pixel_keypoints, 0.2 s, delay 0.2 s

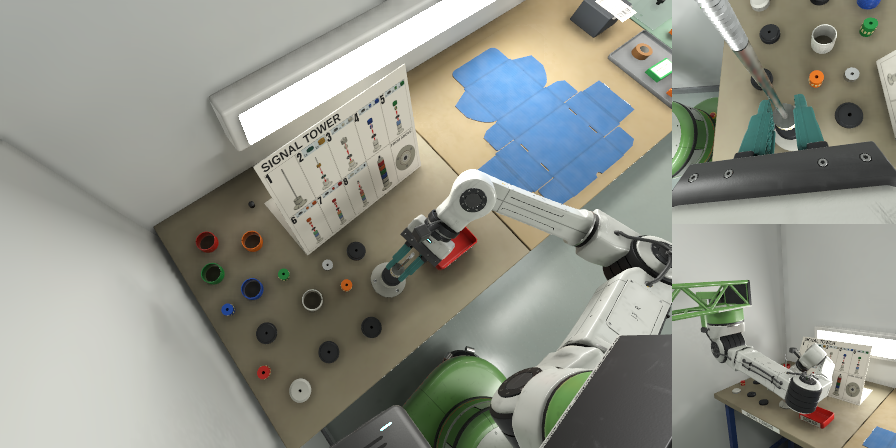R 137 99 737, -53 69 49, -69 -69 22, 26. Base. Camera 860, 2 -33 -94

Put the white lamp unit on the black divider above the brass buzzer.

R592520557564580555551563552
